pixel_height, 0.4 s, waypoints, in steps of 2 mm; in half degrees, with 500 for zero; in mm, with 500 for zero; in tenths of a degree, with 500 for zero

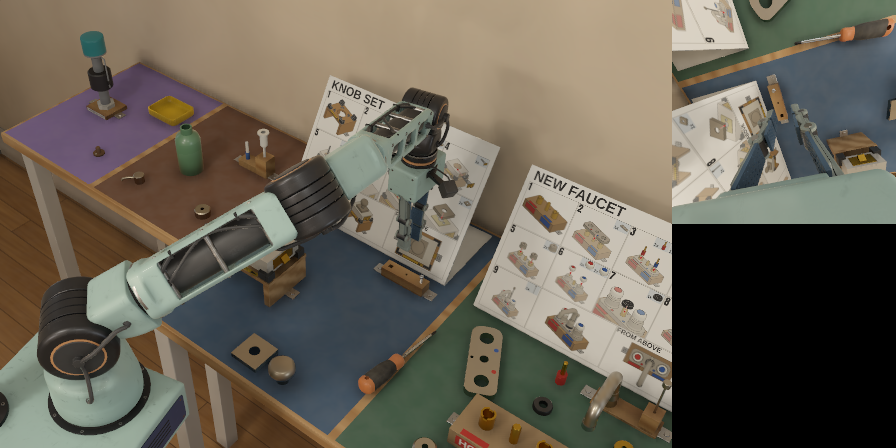R 151 1011 1111, -1 100 0, -62 0 -78, 26. Base. Camera 1963, 1 66 75, 100 -1 0

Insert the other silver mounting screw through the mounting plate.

R424258447500500499500
